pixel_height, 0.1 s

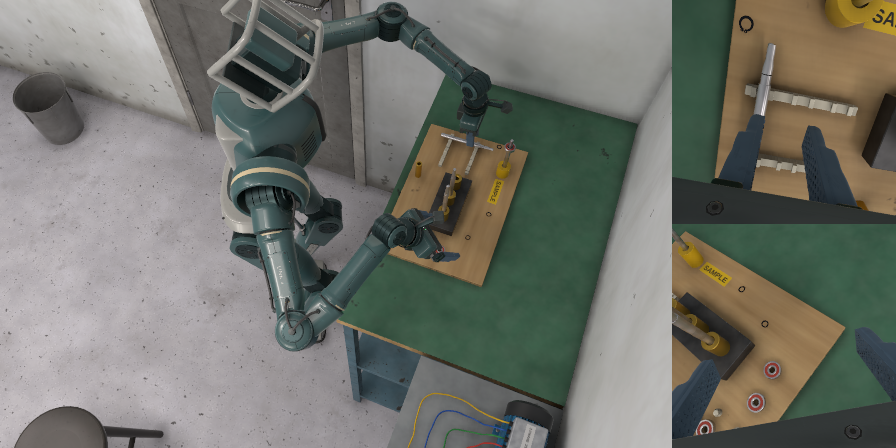R 176 1402 742, 63 72 29, 42 0 -91, 110. L 303 1513 1119, 8 100 -5, -41 -2 -91, 32. Base. Camera 1601, -5 87 49, 100 6 0

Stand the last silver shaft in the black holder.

R441236199 L475131086509498516500
